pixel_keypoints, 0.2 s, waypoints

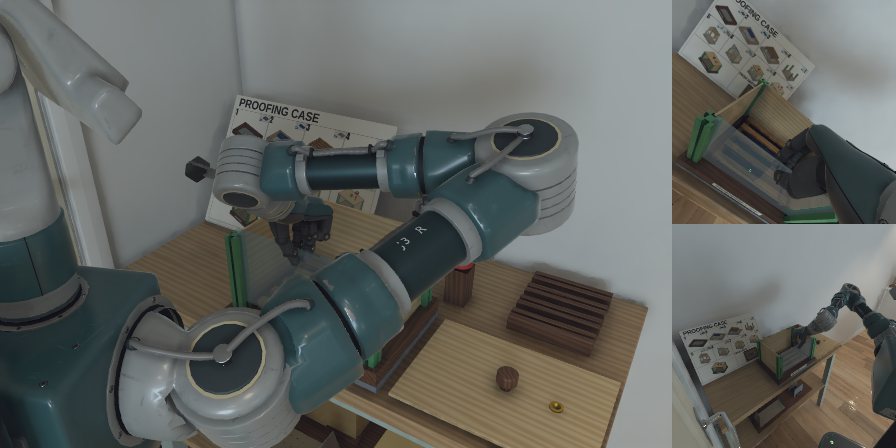R -58 47 887, 5 84 54, 51 -49 71, 0, tips 15 40 124, 24 54 125, 6 53 125, -10 43 56, -22 41 51. Base. Camera 662, -1 -87 -49

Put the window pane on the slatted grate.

R453458509t501517493i498492497m499491496r500500500l500500500 B500500500
